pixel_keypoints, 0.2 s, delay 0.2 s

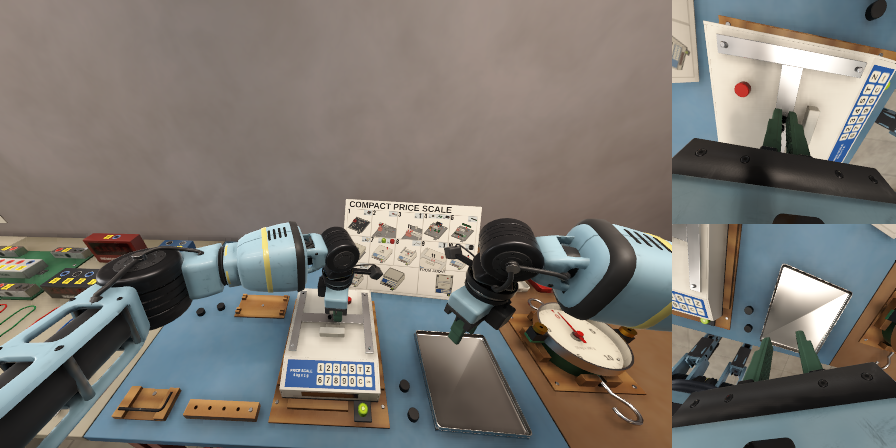R 248 209 443, 0 83 55, 88 -26 40, 33. L 6 225 567, 1 84 54, -10 54 -84, 8. Base. Camera 603, 0 -84 -55

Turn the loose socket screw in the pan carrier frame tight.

R647597501617666503632650498 L501583497496643492506624502 B500500500
